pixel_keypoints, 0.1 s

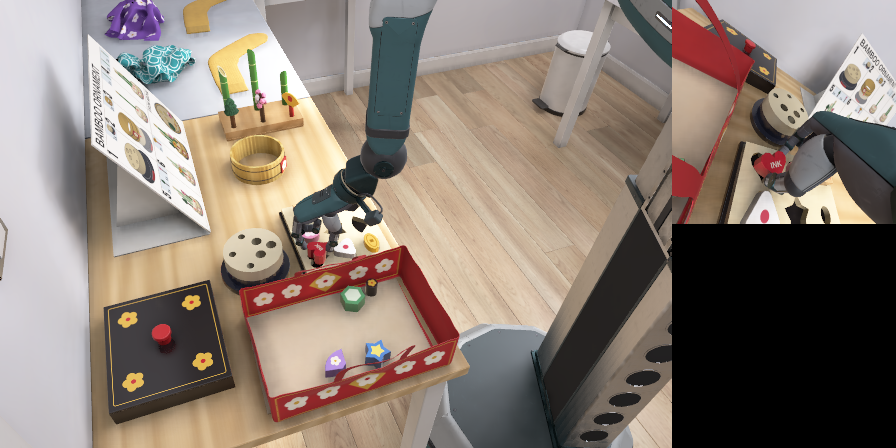R -39 40 987, -1 72 69, -99 -8 7, 20, tips 15 22 125, 15 69 126, 7 44 67. Base. Camera 780, 0 -70 -71

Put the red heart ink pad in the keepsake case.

R479456506485532502473529502t500506499i501494499m500500500 B500500500
